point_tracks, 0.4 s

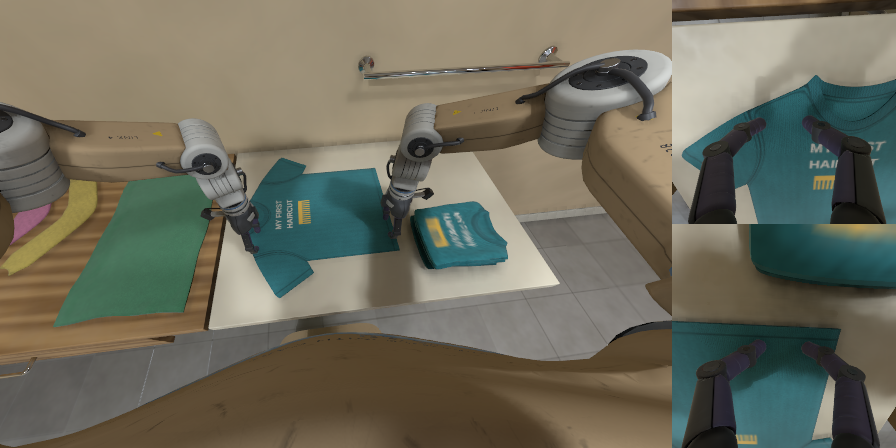R 153 2 652, 0 54 84, 13 84 -53, 42, tips 0 -29 146, 0 29 147. L -223 40 627, 0 54 84, -12 -84 54, 42, tips 0 30 146, 0 -29 147. Base. Head -7 57. Camera 1380, 0 -54 -84
0: (397.1, 197.6, 0.551)
1: (384.9, 215.0, 0.668)
2: (390.2, 232.8, 0.636)
3: (0.000, -0.029, 0.146)
4: (0.000, 0.029, 0.147)
10: (240.0, 212.4, 0.526)
11: (256.0, 227.8, 0.644)
12: (254.4, 247.2, 0.610)
13: (0.000, 0.030, 0.146)
14: (0.000, -0.029, 0.147)
base: (0.000, 0.000, 0.000)
head: (-0.122, 1.002)

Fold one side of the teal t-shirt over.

0: (396.2, 199.8, 0.559)
1: (384.3, 216.5, 0.677)
2: (389.5, 234.2, 0.644)
10: (241.5, 214.9, 0.534)
11: (257.1, 229.6, 0.651)
12: (255.6, 248.8, 0.618)
13: (0.000, 0.029, 0.147)
